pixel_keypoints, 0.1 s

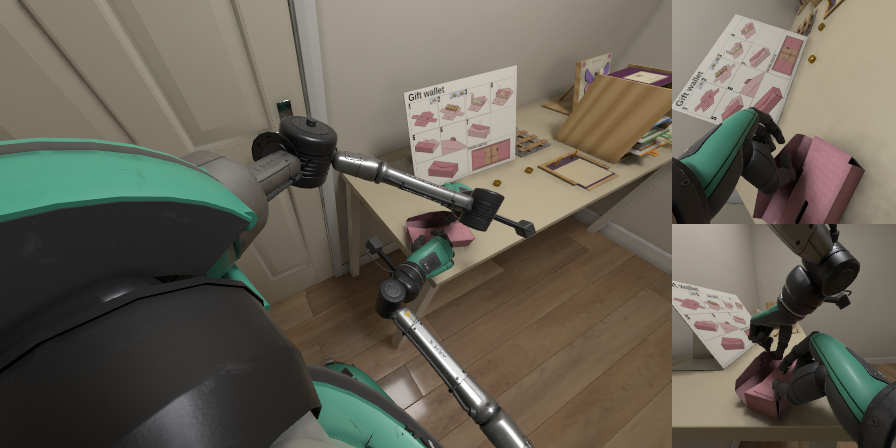R 232 31 565, 27 -28 92, 82 -44 -37, 6, tips 15 32 124, 16 62 126, 6 44 75, -9 40 66, -22 39 60. L 309 -31 623, -5 39 92, -42 83 -37, 6, tips 17 -31 107, 18 -62 108, 6 -43 74, -10 -40 66, -22 -39 59. Base. Head 45 45. Camera 515, -7 -65 -75

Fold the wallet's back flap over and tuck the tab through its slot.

R597546507583522509597513503t496490501i500500500m500500500r500500500l500500500 L633446521605488515608473519t500500501i500500500m500500501r500500500l500500500 B500500500 E499500
